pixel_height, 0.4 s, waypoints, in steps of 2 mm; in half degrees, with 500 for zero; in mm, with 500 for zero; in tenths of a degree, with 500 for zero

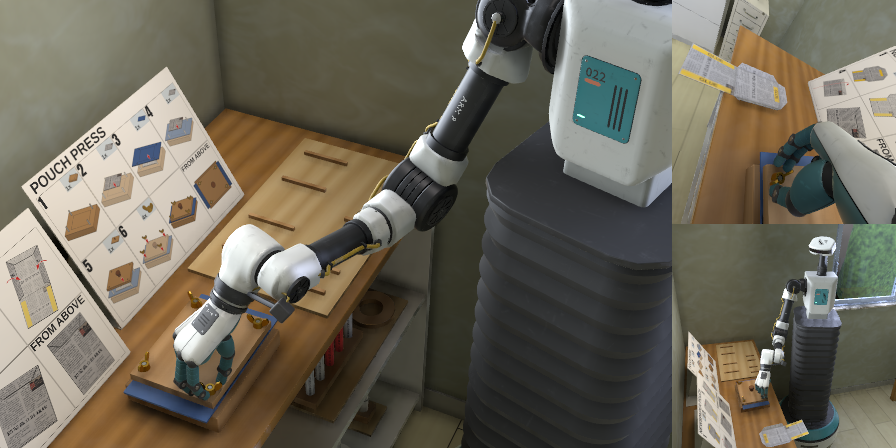R -207 1140 1006, 1 100 -1, -79 0 -61, 19, tips 14 30 125, 24 63 125, 7 65 126, -10 40 66, -22 39 59. Base. Camera 2001, -1 63 77, 100 1 0

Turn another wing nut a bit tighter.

R208384431502564500486t501501499i501500500m500498499r500500500l500500500 B500500500
